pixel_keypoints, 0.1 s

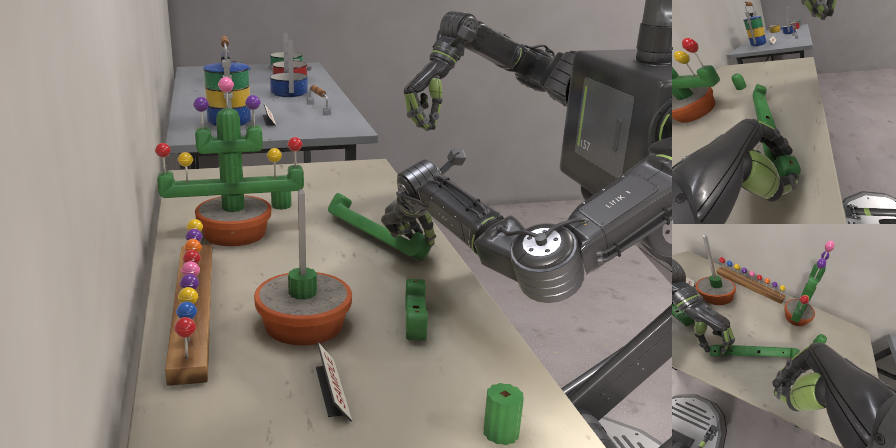R 203 -218 1570, 18 98 11, -98 19 -11, 0, tips 15 42 124, 23 50 125, 7 50 125, -10 41 61, -21 40 55. L 170 24 1431, 38 71 59, 57 33 -76, 27, tips 16 -24 124, 24 -66 126, 6 -66 125, -11 -43 56, -22 -42 51. Base. Camera 640, 0 -92 -40

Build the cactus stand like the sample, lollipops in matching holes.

R582268500t500504499i499498499m500498499r500500500l501500500 L556461496589520503578512495t501483496i499509498m500508497r500501500l500500500 B500500500
